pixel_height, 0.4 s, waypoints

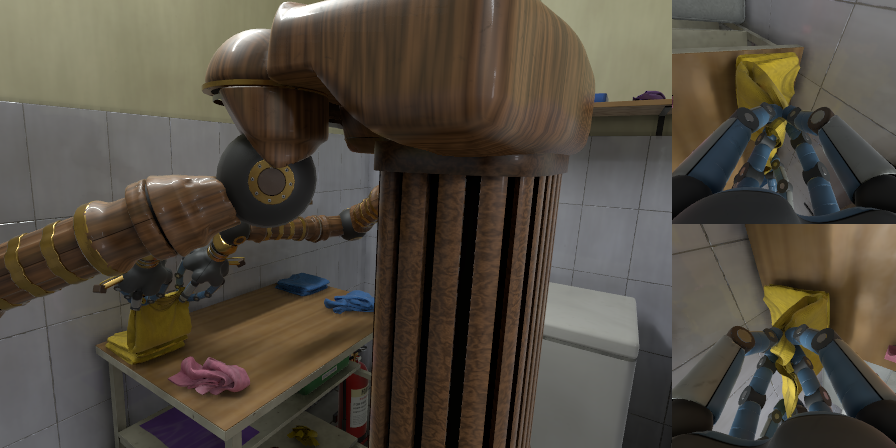R -432 414 1111, -60 75 29, -9 30 -95, 11, tips 0 -15 180, 15 0 181, 1 16 181, -13 0 182. L -516 390 996, -42 75 51, -90 -27 -34, 6, tips 0 11 181, 14 -2 182, 1 -15 182, -12 1 181. Base. Camera 592, 0 17 98, 100 -3 0

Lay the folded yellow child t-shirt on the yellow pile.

R187299158499500498489t500512494i483500491m499481490r519500489 L139305181498500499494t500489494i482502490m499517491r515499491 B500500500
